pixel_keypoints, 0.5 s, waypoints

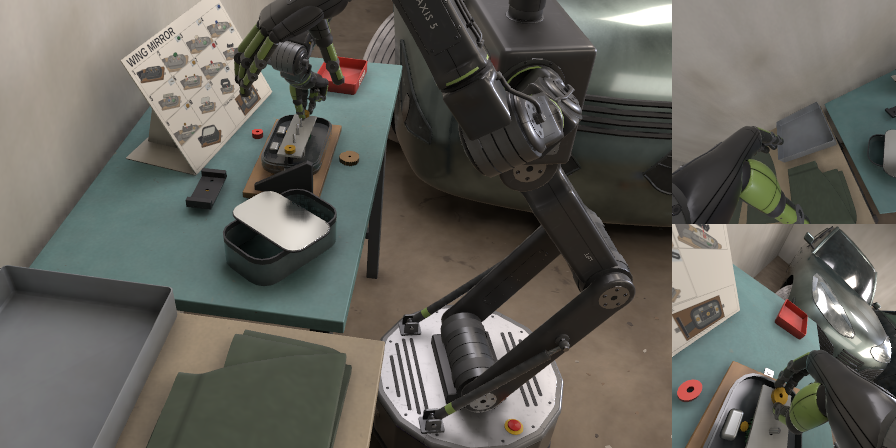R -77 -274 1744, -1 77 64, 37 -59 71, 16, tips 13 31 124, 24 63 125, 6 62 125, -10 43 56, -22 42 51. L -56 -188 922, -1 77 64, 100 -5 7, 96, tips 15 12 123, 21 -106 124, 4 -106 125, -13 -107 122, -28 -104 102. Base. Camera 1791, 1 -77 -63

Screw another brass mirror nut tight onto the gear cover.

R465264500462331507471330493t506520493i498490496m500492497r500500500l500500500 L452146501500277501411282501
